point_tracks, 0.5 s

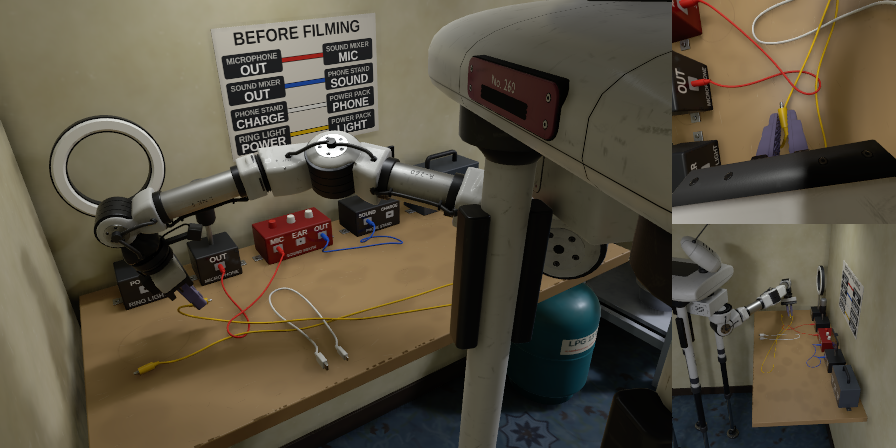R -266 144 900, 38 66 65, 55 41 -73, 11. Base. Camera 583, -7 -90 -44
0: (157.0, 260.3, 0.823)
1: (193.5, 294.2, 0.912)
2: (198.9, 302.8, 0.889)
base: (0.000, 0.000, 0.000)

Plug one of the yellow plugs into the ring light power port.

0: (155.5, 268.3, 0.818)
1: (175.1, 294.8, 0.921)
2: (184.6, 296.4, 0.918)
